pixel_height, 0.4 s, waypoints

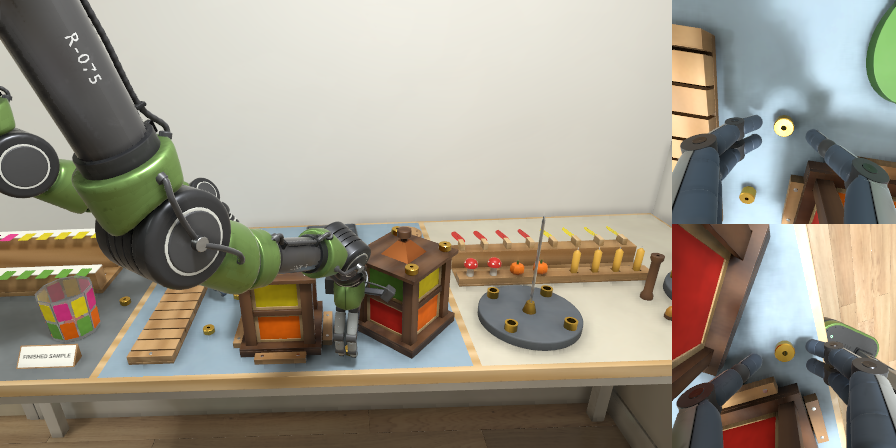R 6 590 739, -1 100 -5, -20 -5 -98, 47, tips 0 -33 145, 12 32 147, -12 32 146. L -254 591 944, -5 100 0, 100 5 6, 47, tips 0 33 146, 12 -32 147, -12 -32 147. Base. Camera 624, -2 42 91, 100 4 0

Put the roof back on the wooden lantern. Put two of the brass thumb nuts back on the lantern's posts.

R350344018500500500473t500513500i500487500m500488500 L239291018500500500469t500485500i500515500m500514500 B500500500
